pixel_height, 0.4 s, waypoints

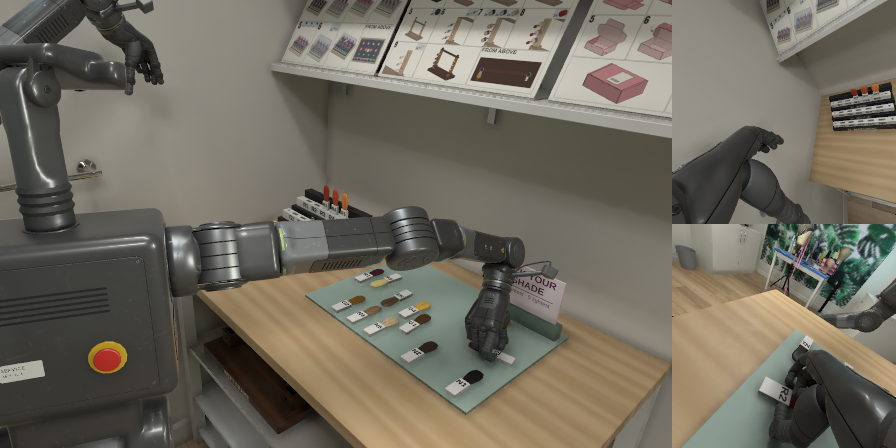R 356 640 813, 16 97 -16, -63 -2 -77, 16, tips 17 25 106, 17 69 107, 6 44 74, -10 40 66, -22 39 60. L -422 141 1094, 1 100 8, -20 8 -98, 96, tips 15 12 123, 21 -106 124, 4 -106 125, -13 -107 122, -28 -104 102. Base. Camera 650, 1 39 92, 100 -3 0

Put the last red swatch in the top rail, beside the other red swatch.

R495357006500500500501t500500500m500500500l500500500 L143083508 B500500500
